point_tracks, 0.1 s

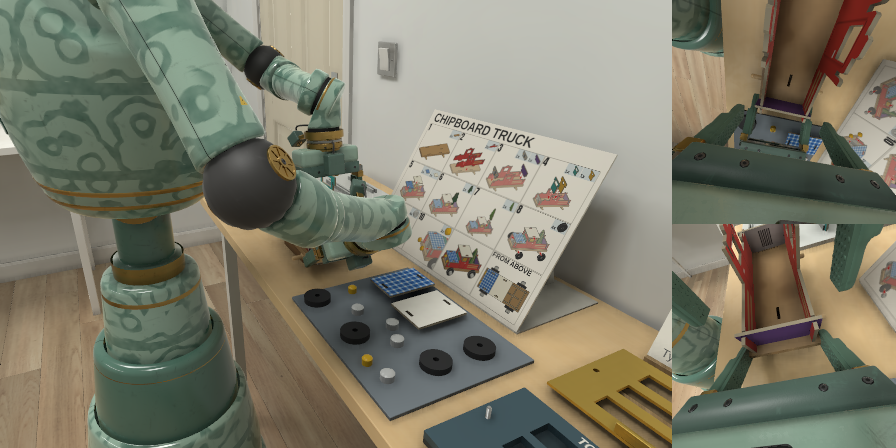R -5 58 920, -36 29 89, 89 -17 42, 91. L -13 -20 906, 6 96 28, 89 -18 42, 106. Base. Camera 450, 0 -92 -39
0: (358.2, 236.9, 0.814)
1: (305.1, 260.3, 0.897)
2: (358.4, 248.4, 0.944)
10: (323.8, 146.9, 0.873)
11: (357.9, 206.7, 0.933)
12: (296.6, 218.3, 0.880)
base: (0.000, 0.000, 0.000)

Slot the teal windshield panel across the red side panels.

0: (358.2, 237.3, 0.814)
1: (307.4, 259.5, 0.899)
2: (356.0, 248.7, 0.942)
10: (324.8, 124.8, 0.890)
11: (354.9, 184.3, 0.959)
12: (299.8, 195.6, 0.890)
